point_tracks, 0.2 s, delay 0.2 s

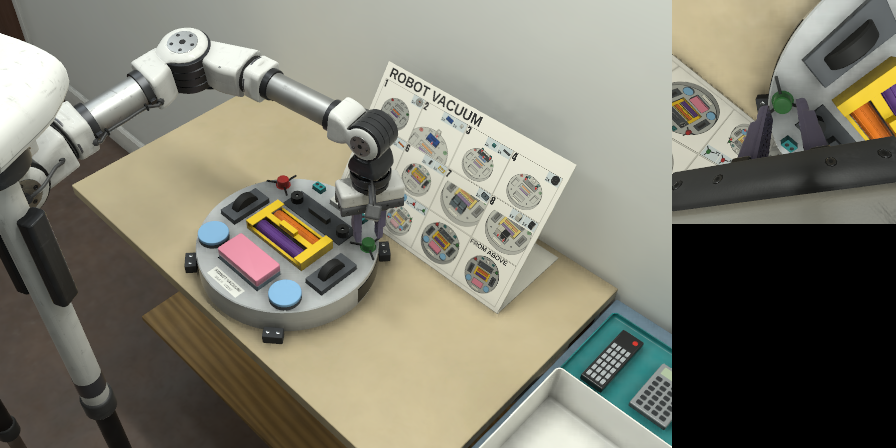R 58 15 1382, 0 70 72, -97 18 -17, 29. Base. Camera 1906, 0 -70 -72
0: (369.1, 181.9, 1.296)
1: (380.0, 228.7, 1.386)
2: (354.0, 233.6, 1.378)
base: (0.000, 0.000, 0.000)

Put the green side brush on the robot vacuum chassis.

0: (355.9, 174.3, 1.205)
1: (379.1, 222.9, 1.298)
2: (329.9, 232.1, 1.284)
